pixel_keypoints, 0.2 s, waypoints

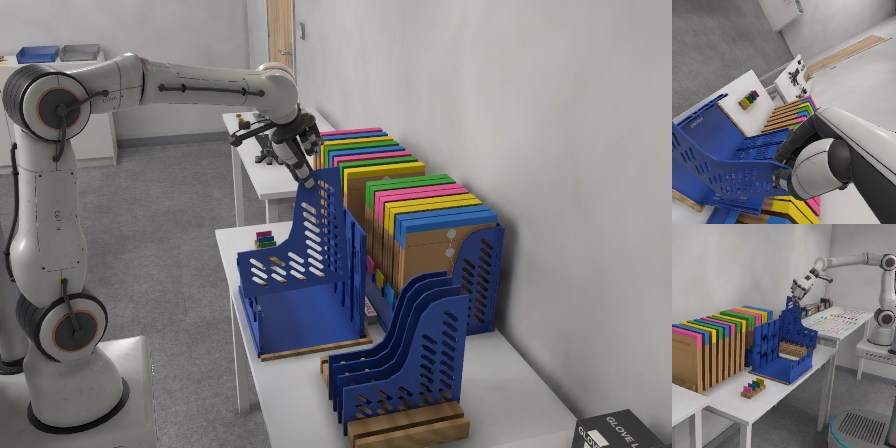R -64 -99 1459, 42 77 49, -26 -41 87, 0, tips 21 56 176, 33 77 178, 9 76 177, -14 60 80, -31 60 72. Base. Camera 958, 0 -91 -42

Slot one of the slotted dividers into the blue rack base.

R438354524463419525461416525t501519494i499492497m499490496r500501499l501500500 B500500500
